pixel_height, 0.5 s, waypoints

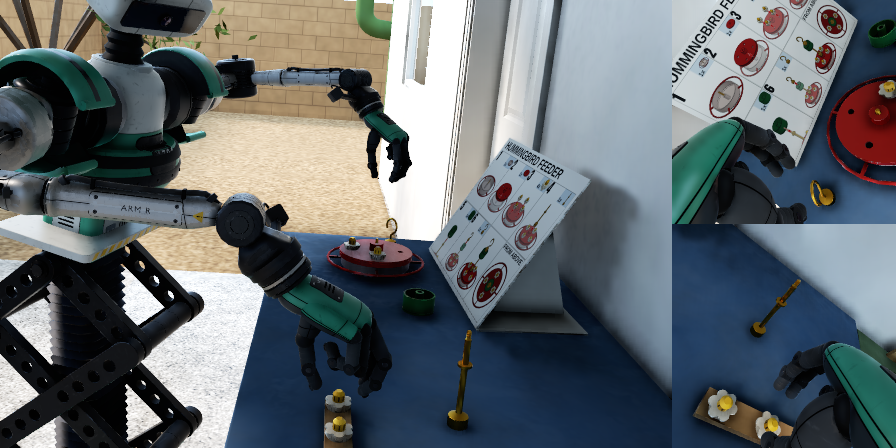R 31 387 703, 7 100 1, 99 -6 -9, 41, tips 14 19 124, 24 74 125, 6 75 126, -10 40 66, -21 39 59. L 128 299 1473, 1 100 0, -81 1 58, 34, tips 15 -22 125, 23 -71 126, 6 -72 126, -10 -40 66, -21 -39 60. Base. Camera 463, 2 27 96, 100 -7 0

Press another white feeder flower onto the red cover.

R338391068499501500501t500500500i500500500m500500500r500500500l500500499 L384173165500500500499t500500500m500500500r500500499l500500500 B500500500
